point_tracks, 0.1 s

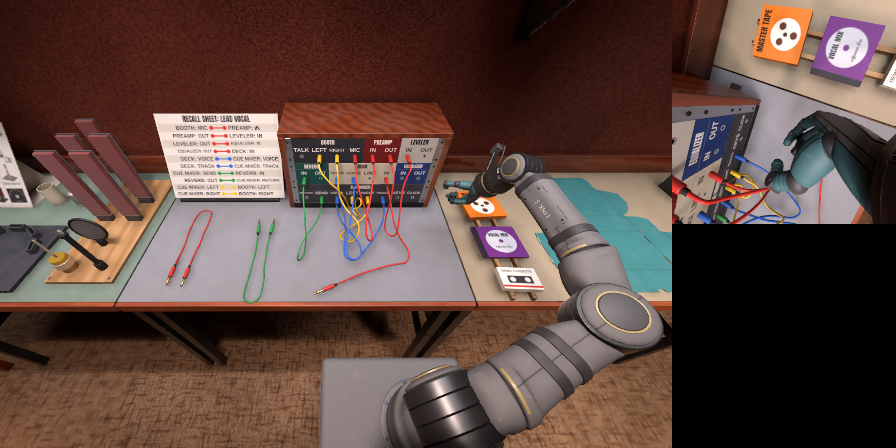R 310 -93 760, -75 -15 65, 46 58 67, 13, tips 14 21 91, 14 58 91, 5 36 63. Base. Head 0 49. Camera 710, 0 -66 -75
0: (489.7, 194.1, 0.682)
1: (441.7, 186.8, 0.749)
2: (443.9, 194.4, 0.771)
3: (0.014, 0.021, 0.091)
4: (0.014, 0.058, 0.091)
5: (0.005, 0.036, 0.063)
base: (0.000, 0.000, 0.000)
head: (-0.001, 0.851)

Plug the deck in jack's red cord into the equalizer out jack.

0: (500.3, 199.4, 0.624)
1: (447.1, 191.2, 0.691)
2: (449.3, 199.2, 0.713)
3: (0.014, 0.021, 0.090)
